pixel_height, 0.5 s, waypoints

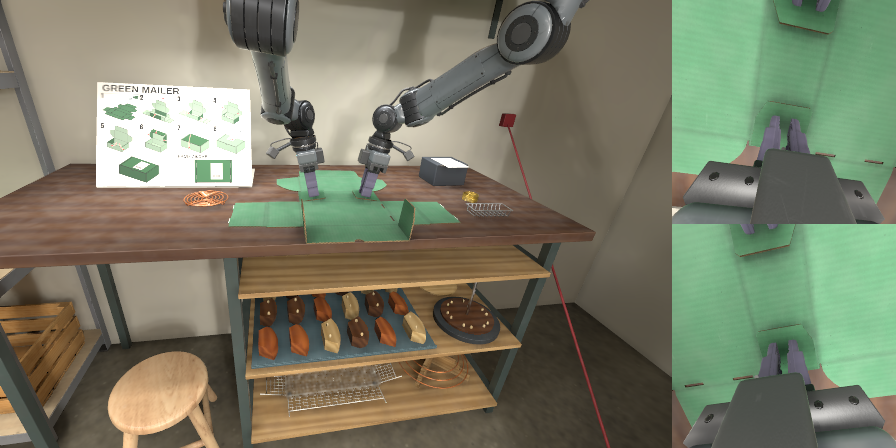R 104 314 896, -20 98 -3, -16 0 99, 14. L -47 314 873, 21 98 3, 16 0 -99, 14. Base. Camera 336, 2 43 90, 100 -6 0

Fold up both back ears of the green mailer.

R380164099503500478554 L306165096501463504540
